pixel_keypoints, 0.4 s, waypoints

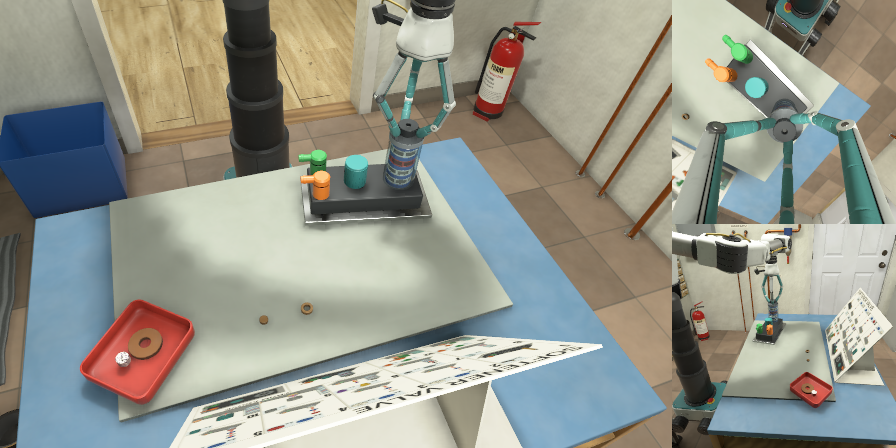R 121 -162 810, -5 65 76, 93 -25 27, 29, tips 0 -20 198, 21 5 198, -14 15 198. Base. Camera 1484, 5 -65 -76

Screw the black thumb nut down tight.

R584251489557352490586344491t500497500i502502500m496501500 B500500500
